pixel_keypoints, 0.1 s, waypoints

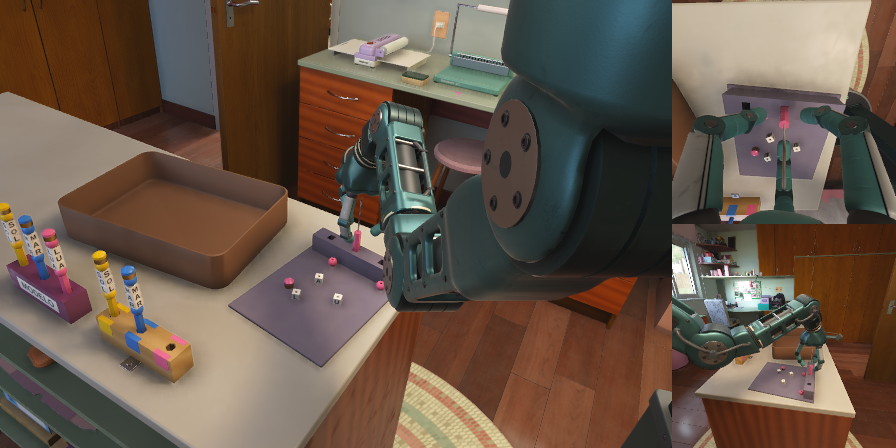R 42 7 918, -7 83 56, 47 52 -71, 46, tips 0 -33 152, 27 15 152, -27 15 153. Base. Camera 614, 6 -83 -56

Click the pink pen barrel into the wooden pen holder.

R526431509511498510530529507t500500500i500500500m500500500 B500500500
